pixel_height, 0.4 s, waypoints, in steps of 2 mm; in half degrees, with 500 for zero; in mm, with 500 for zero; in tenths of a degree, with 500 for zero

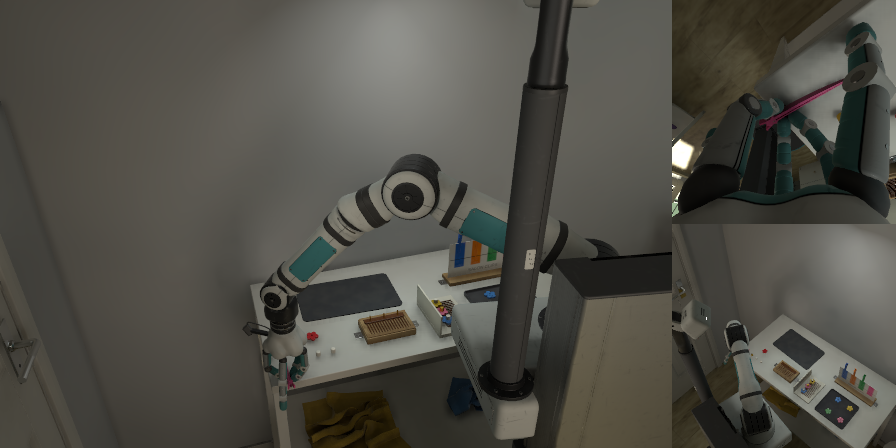R -157 918 969, 0 100 0, 96 0 27, 12, tips 0 -14 146, 95 -30 143, 8 11 146, -8 11 146, -94 -31 143. Base. Camera 1733, -2 46 89, 100 4 0

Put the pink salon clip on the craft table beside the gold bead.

R288371411500500500512t500494500i517494487m503504500r497505501l483495488 B500500500
